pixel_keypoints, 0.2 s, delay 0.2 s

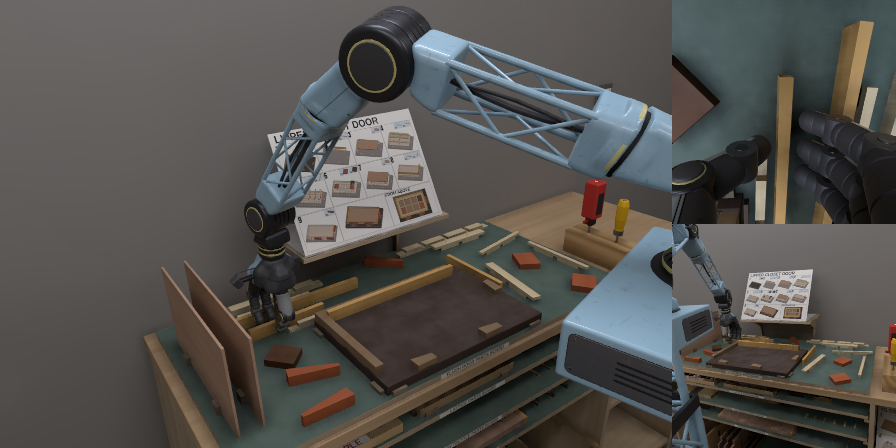R -141 221 1286, -1 88 47, -54 -40 74, 24, tips 0 -25 176, 30 23 178, 0 23 178, -30 22 178. Base. Camera 1610, -5 -92 -40

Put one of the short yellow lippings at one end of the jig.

R437574500443644503436632498t500506500i500495500m500496500r500495500
